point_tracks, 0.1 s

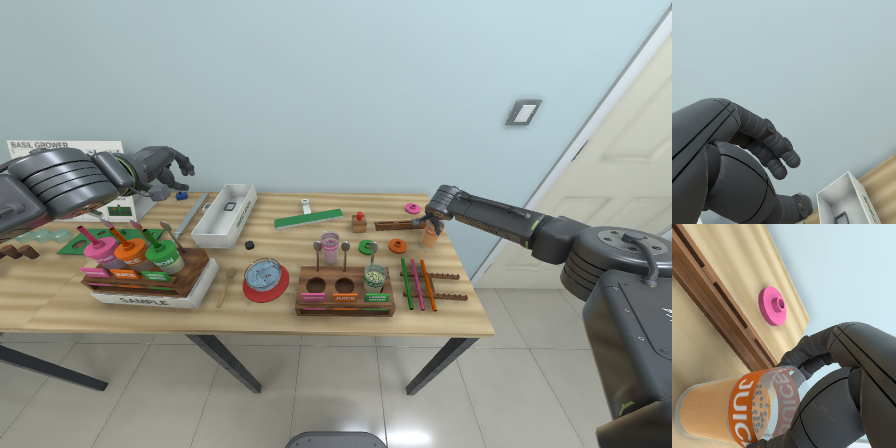R 326 3 740, 37 68 63, 0 -68 73, 51, tips 13 6 105, 20 69 105, 5 69 105, -8 33 49, -18 34 44. L -319 -96 475, 1 27 96, 1 96 -27, 20, tips 12 -23 105, 20 -56 105, 5 -56 105, -8 -34 56, -18 -33 50. Base. Head 0 43. Camera 601, 0 -73 -68
0: (429.7, 196.7, 0.664)
1: (437.1, 231.6, 0.714)
2: (430.3, 216.9, 0.766)
3: (0.013, 0.006, 0.105)
4: (0.020, 0.069, 0.105)
5: (0.005, 0.069, 0.105)
6: (-0.008, 0.033, 0.049)
7: (-0.018, 0.034, 0.044)
10: (135.7, 143.2, 0.359)
11: (182.9, 186.6, 0.469)
12: (186.2, 169.3, 0.480)
13: (0.012, -0.023, 0.105)
14: (0.020, -0.056, 0.105)
15: (0.005, -0.056, 0.105)
16: (-0.008, -0.034, 0.056)
17: (-0.018, -0.033, 0.050)
base: (0.000, 0.000, 0.000)
head: (0.002, 0.750)

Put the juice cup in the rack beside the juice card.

0: (432.5, 189.7, 0.640)
1: (439.2, 224.6, 0.696)
2: (433.3, 212.8, 0.736)
3: (0.014, 0.019, 0.104)
4: (0.019, 0.063, 0.104)
5: (0.005, 0.061, 0.103)
6: (-0.008, 0.034, 0.048)
10: (135.7, 143.1, 0.359)
11: (182.9, 186.7, 0.469)
12: (186.2, 169.2, 0.480)
17: (-0.017, -0.032, 0.049)
head: (0.003, 0.750)
